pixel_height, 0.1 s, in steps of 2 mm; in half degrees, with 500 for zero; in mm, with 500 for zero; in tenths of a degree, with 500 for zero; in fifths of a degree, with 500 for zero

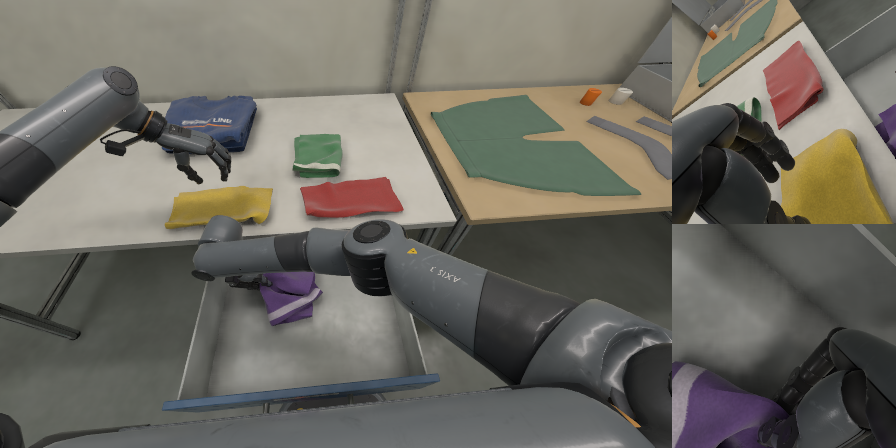R -203 660 301, 63 78 5, -77 63 -7, 0, tips 21 30 123, 24 49 125, 6 45 124, -13 48 121. L -310 419 477, 3 100 0, -96 3 -27, 42, tips 17 -18 124, 26 -76 125, 6 -76 125, -15 -76 121. Base. Head -5 52. Camera 1365, 0 79 61, 100 0 0

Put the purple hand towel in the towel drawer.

R261284350500500503499t501540480i498474486m500489494r500500500 L210175473500500500501t500500500i500500500r500499500 B500500500
